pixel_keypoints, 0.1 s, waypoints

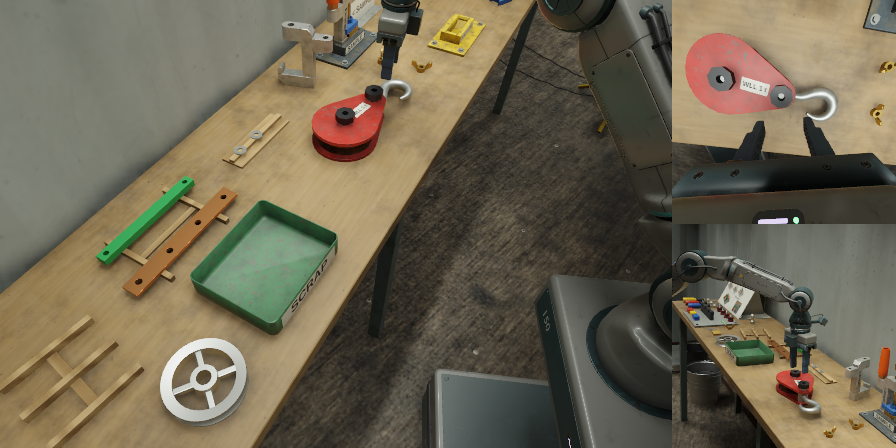R 107 -316 917, -4 61 79, 28 -75 60, 50. Camera 639, 1 -64 -77

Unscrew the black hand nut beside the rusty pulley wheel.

R549169509540273506547245506
